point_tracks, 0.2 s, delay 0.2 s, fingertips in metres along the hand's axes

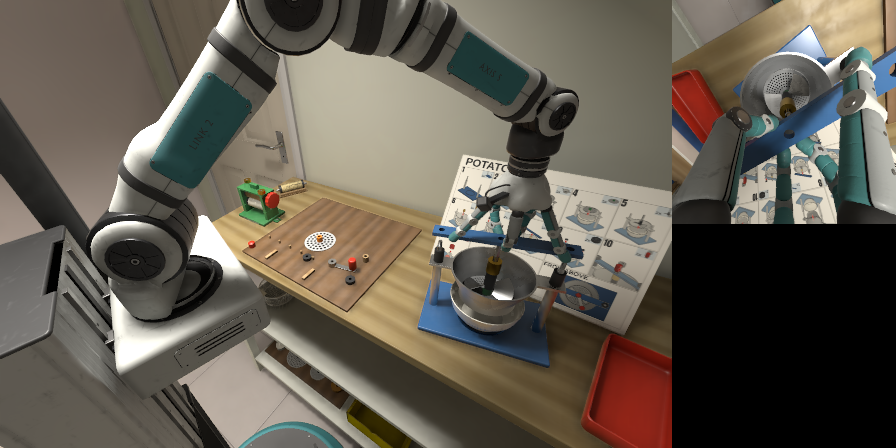R 348 29 611, 10 82 56, 42 -55 72, 29, tips 0 -24 146, 98 -32 141, 13 18 146, -13 18 146, -95 -31 143. Base. Camera 1650, -10 -82 -56
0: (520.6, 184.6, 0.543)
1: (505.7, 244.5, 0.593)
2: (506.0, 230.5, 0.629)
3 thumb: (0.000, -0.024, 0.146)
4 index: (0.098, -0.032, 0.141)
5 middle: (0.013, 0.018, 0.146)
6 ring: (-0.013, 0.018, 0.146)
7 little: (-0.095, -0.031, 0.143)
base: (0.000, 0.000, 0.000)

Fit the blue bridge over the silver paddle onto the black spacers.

0: (517.9, 191.9, 0.553)
1: (503.5, 248.0, 0.608)
2: (503.7, 238.1, 0.633)
3 thumb: (0.000, -0.009, 0.138)
4 index: (0.100, -0.033, 0.140)
5 middle: (0.014, 0.006, 0.141)
6 ring: (-0.014, 0.006, 0.142)
7 little: (-0.099, -0.032, 0.140)
